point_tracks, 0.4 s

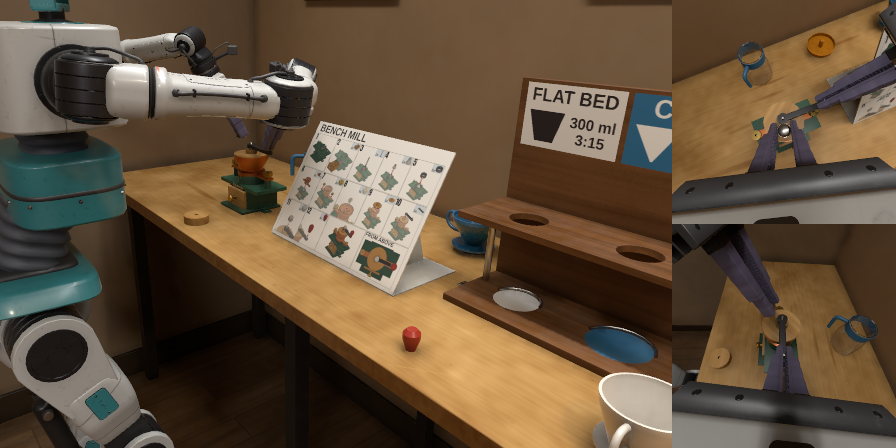R -176 -208 1425, -37 49 79, 86 -13 49, 4. L -256 -250 1471, 40 77 49, 42 32 -85, 23. Base. Camera 492, 3 -94 -34
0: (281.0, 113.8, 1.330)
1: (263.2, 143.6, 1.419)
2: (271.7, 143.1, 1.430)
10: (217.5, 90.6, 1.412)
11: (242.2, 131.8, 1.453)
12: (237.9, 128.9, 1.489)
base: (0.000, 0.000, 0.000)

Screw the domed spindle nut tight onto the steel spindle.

0: (280.9, 113.8, 1.330)
1: (263.9, 143.5, 1.420)
2: (271.0, 143.1, 1.430)
10: (217.5, 92.2, 1.413)
11: (241.1, 132.5, 1.464)
12: (239.1, 131.1, 1.481)
